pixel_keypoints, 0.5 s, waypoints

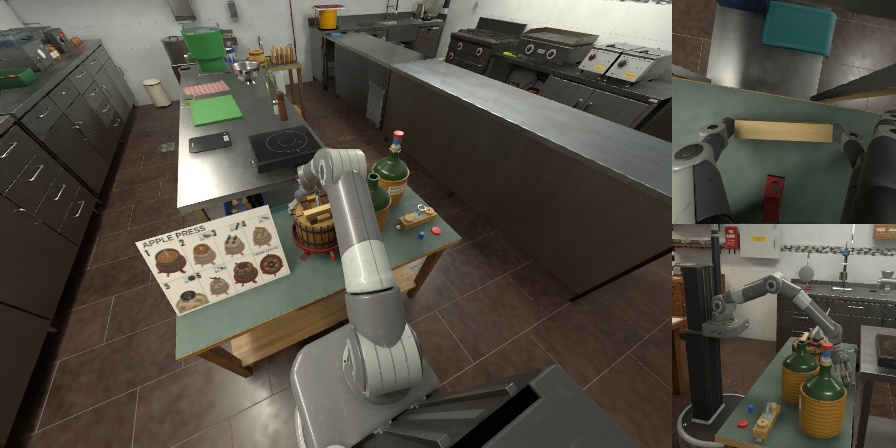R -156 -89 1149, -18 40 90, 86 -39 34, 128, tips 0 -77 176, 30 123 159, 0 74 178, -30 125 157. Base. Camera 834, 0 -66 -75

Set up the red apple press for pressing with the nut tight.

R470455499458480502479466496t500532502i500489509m500451498r500487510 B500500500
